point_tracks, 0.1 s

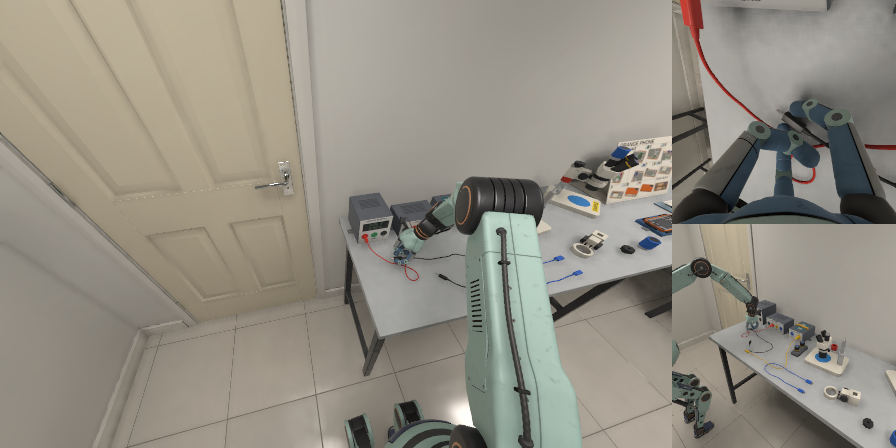R 236 125 895, -41 60 68, 90 40 19, 28, tips 0 27 99, 15 8 146, -19 10 147. Base. Camera 1498, 0 -71 -70
0: (413.6, 237.4, 0.814)
1: (388.9, 251.9, 0.891)
2: (399.0, 256.4, 0.900)
3: (0.000, 0.027, 0.099)
4: (0.015, 0.008, 0.146)
5: (-0.019, 0.010, 0.147)
base: (0.000, 0.000, 0.000)

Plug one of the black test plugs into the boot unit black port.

0: (413.6, 237.4, 0.814)
1: (388.8, 251.9, 0.891)
2: (399.1, 256.5, 0.900)
3: (0.000, 0.028, 0.100)
4: (0.016, 0.009, 0.147)
5: (-0.018, 0.010, 0.146)
